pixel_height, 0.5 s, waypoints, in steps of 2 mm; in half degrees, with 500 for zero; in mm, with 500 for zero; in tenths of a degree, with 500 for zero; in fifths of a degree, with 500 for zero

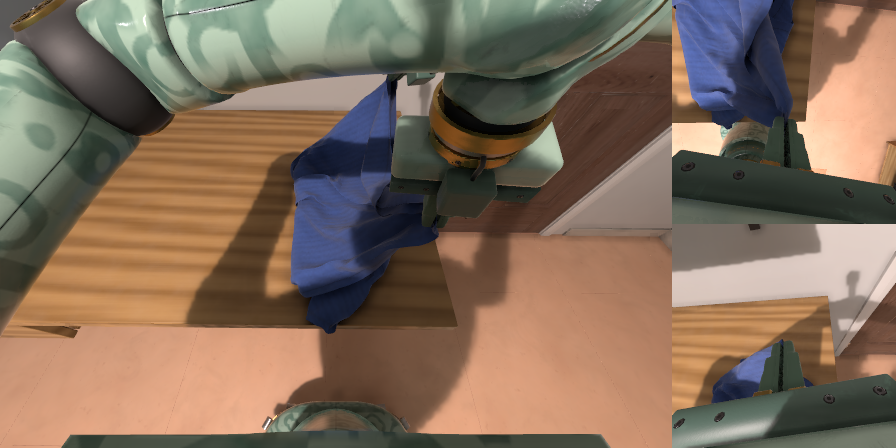R 116 212 511, -15 65 74, 98 0 20, 2. L 115 225 173, 12 98 15, 98 -9 -20, 3. Base. Head 0 54. Camera 1210, 0 81 58, 100 0 0

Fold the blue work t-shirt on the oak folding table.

R395072499500500500498 L434215492500500500498 B501359501 E500499
